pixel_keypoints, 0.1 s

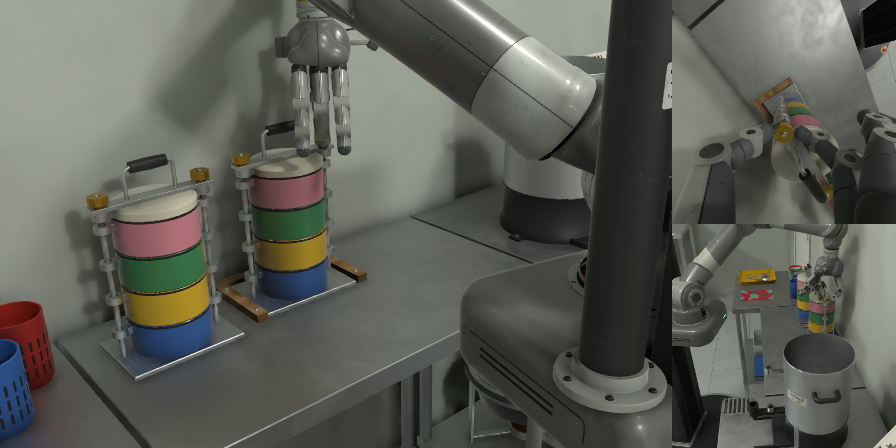R -22 -148 1180, 5 95 32, 4 32 -95, 29, tips 0 -28 176, 30 102 173, 0 25 178, -30 102 173. Camera 559, -4 -93 -38

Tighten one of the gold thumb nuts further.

R481248500485357502486367498t500499500i500516490m500501500r500519487
